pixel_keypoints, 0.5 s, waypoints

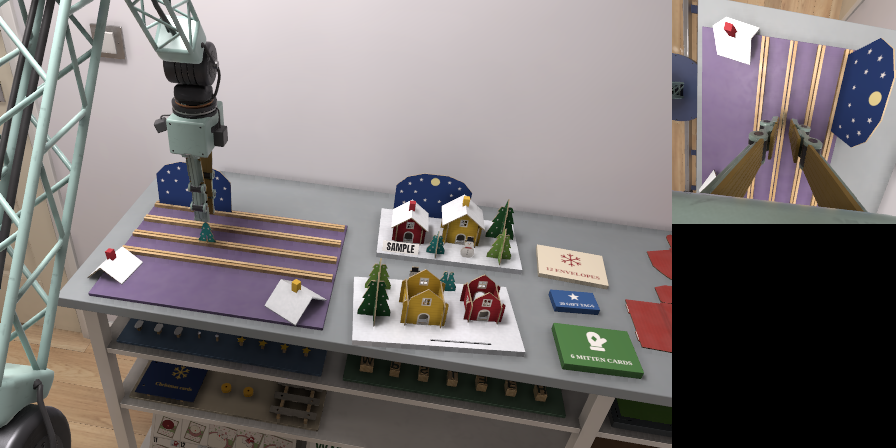R -299 -36 1331, -5 82 57, 15 -56 82, 22. Camera 857, 5 -82 -57

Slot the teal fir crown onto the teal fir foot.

R365422511366497511372483511
